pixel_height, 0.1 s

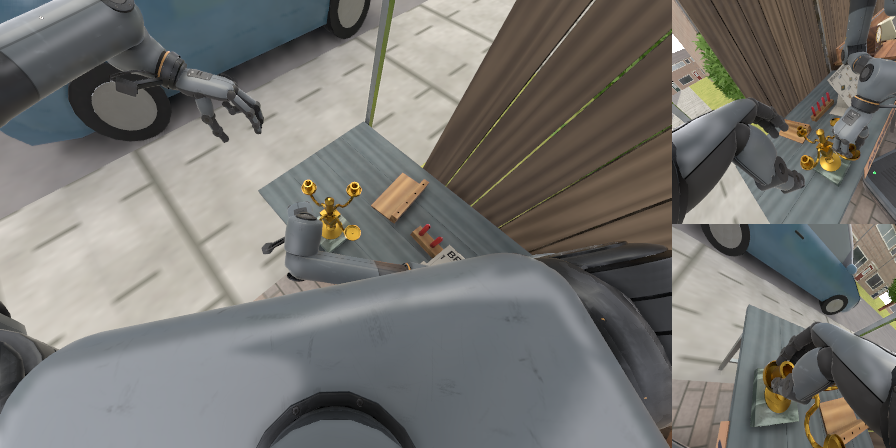R -103 624 268, 3 100 1, -26 0 97, 20, tips 18 32 123, 25 66 124, 6 69 124, -13 42 57. L -222 387 410, 24 95 -21, -96 20 -19, 67, tips 17 -5 124, 27 -88 125, 6 -88 125, -13 -41 67. Base. Head -11 66. Camera 835, 0 91 41, 100 0 0

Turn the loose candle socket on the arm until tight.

R301226210501523500485t501508498i500496499m500497499r500500500 L240129447500500500501t500500500i500500500m500500500r500500500 B500500500
